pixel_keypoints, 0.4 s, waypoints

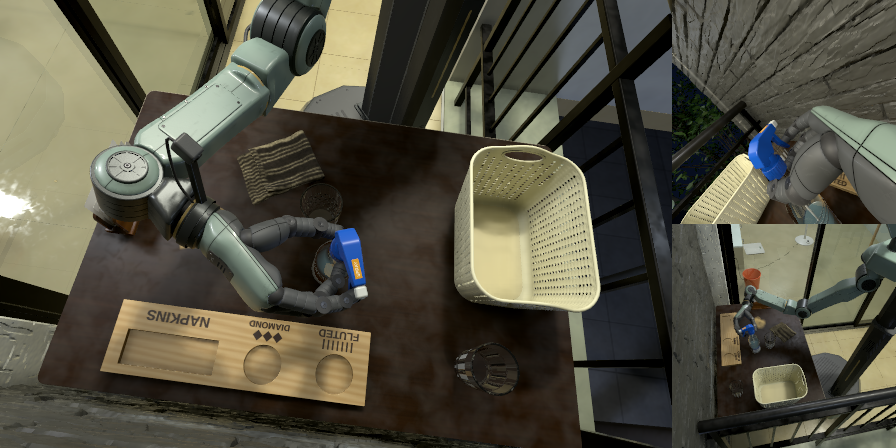R 2 47 470, 90 -6 43, 22 93 -31, 46, tips 18 19 149, 28 104 150, 5 64 149, -17 79 145. Base. Camera 1401, 6 -36 -93

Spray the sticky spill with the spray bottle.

R403533521502510468502570489t502507500i500495501m500499500r500500500 B500500500
